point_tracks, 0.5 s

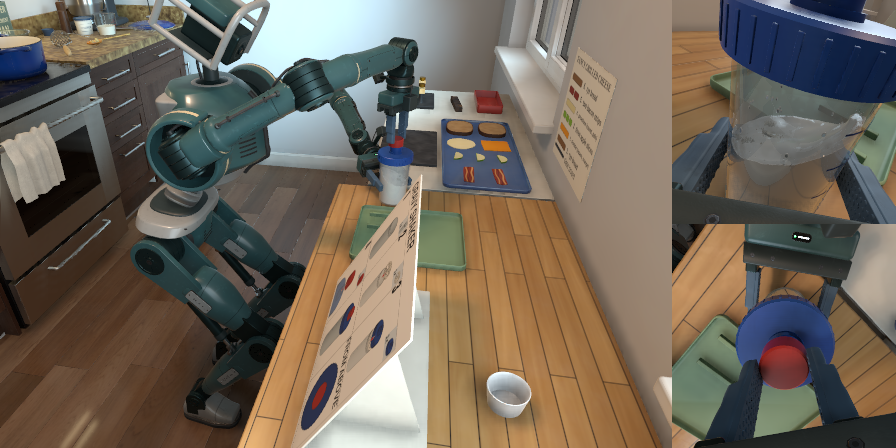R 155 -226 1262, 0 86 51, 69 -37 62, 37. L 157 -110 1329, 40 64 -66, -91 21 -35, 77. Base. Camera 643, 1 -86 -52
0: (398.5, 88.5, 1.201)
1: (388.5, 138.1, 1.244)
2: (402.0, 132.4, 1.280)
10: (373.0, 157.7, 1.408)
11: (377.0, 185.5, 1.312)
12: (408.3, 179.0, 1.346)
base: (0.000, 0.000, 0.000)

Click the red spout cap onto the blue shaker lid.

0: (397.8, 96.5, 1.212)
1: (392.2, 143.5, 1.266)
2: (397.1, 141.4, 1.279)
10: (372.9, 157.6, 1.408)
11: (378.6, 184.9, 1.314)
12: (406.6, 179.1, 1.344)
